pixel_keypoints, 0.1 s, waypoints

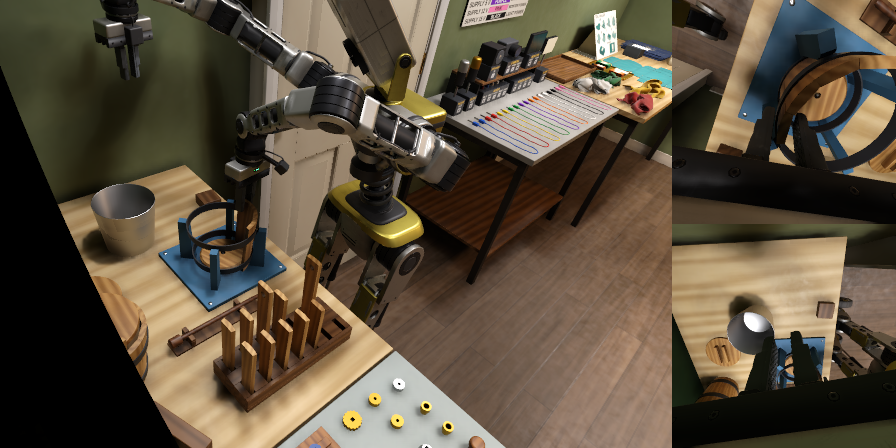R -476 -349 1083, -14 77 62, 57 -45 68, 16. L -226 -50 1156, -20 81 55, -52 39 -76, 22. Base. Camera 864, 14 -77 -62

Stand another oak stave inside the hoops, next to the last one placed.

R287193500288276500301271500 L415381473403453472416443477 B500500500
